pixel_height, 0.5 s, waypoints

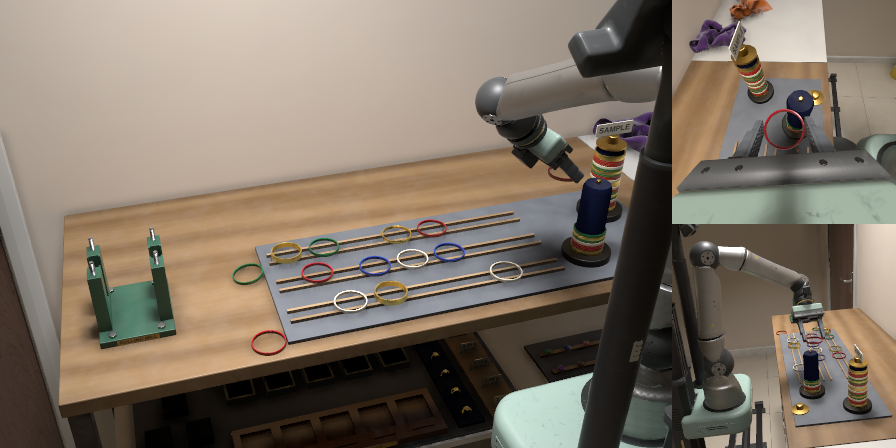R 397 661 1225, 64 71 29, 41 0 -91, 58. Camera 856, -1 53 85, 100 2 0

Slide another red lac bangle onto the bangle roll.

R599168193501506499496
